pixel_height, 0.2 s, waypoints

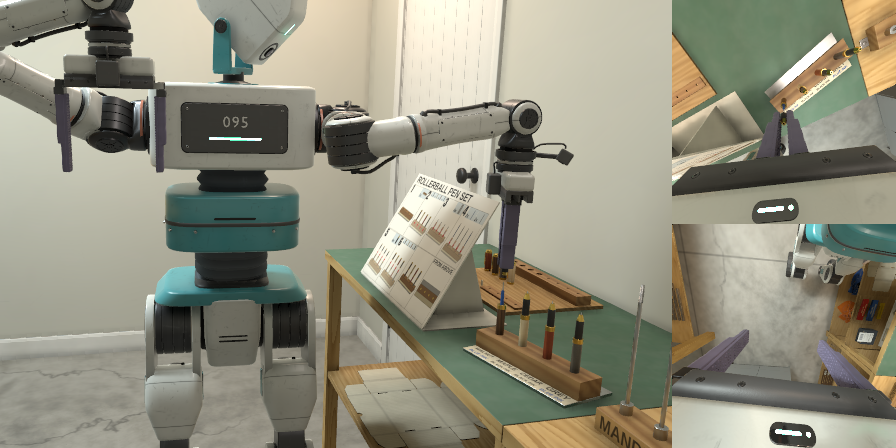R -347 135 1039, 0 100 0, 98 0 20, 128. L 320 305 1163, 0 100 0, -7 0 -100, 11. Base. Camera 486, 1 21 98, 100 -3 0

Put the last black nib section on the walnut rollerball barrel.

R113163351 L505261178500500500489 B500500500
